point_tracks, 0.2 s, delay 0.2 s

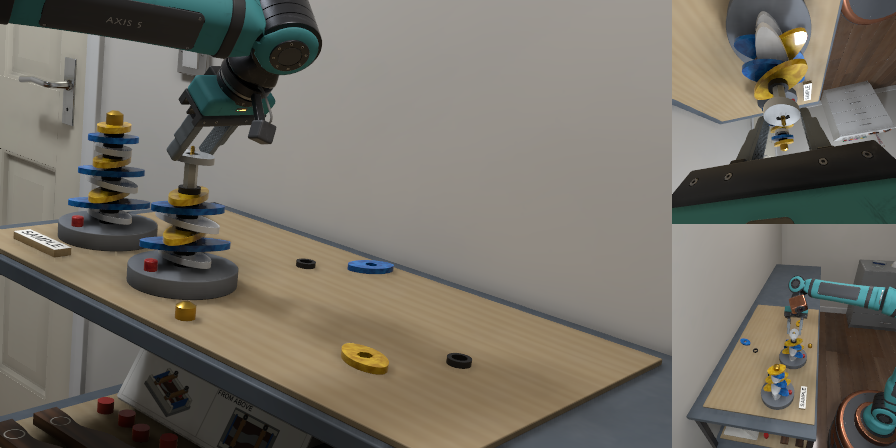R -190 -100 1283, -56 59 58, -66 10 -74, 45. Base. Camera 417, 11 -97 -23
0: (237.1, 87.2, 1.213)
1: (210.0, 146.6, 1.307)
2: (172.3, 148.7, 1.259)
base: (0.000, 0.000, 0.000)

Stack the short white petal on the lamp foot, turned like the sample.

0: (235.9, 97.2, 1.216)
1: (205.9, 155.9, 1.306)
2: (174.7, 158.0, 1.266)
